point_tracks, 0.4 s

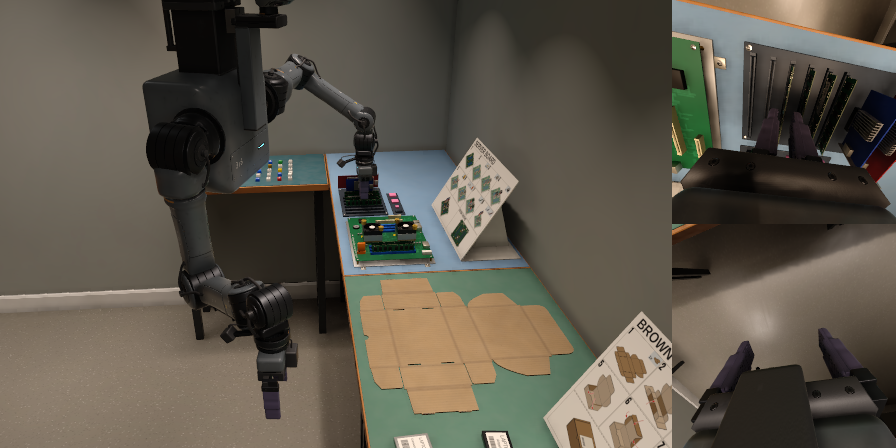R -118 336 1119, 1 90 44, -4 44 -90, 94. L 104 -111 2103, 1 89 45, -7 -44 89, 19. Base. Camera 897, -1 -90 -45
0: (271.8, 343.9, 1.066)
1: (279.4, 372.8, 1.170)
2: (271.6, 413.7, 1.068)
10: (363.2, 162.9, 2.050)
11: (362.3, 191.2, 2.121)
12: (363.5, 195.3, 2.086)
base: (0.000, 0.000, 0.000)

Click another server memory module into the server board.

10: (363.1, 168.3, 2.058)
11: (362.2, 196.3, 2.129)
12: (363.4, 200.5, 2.094)
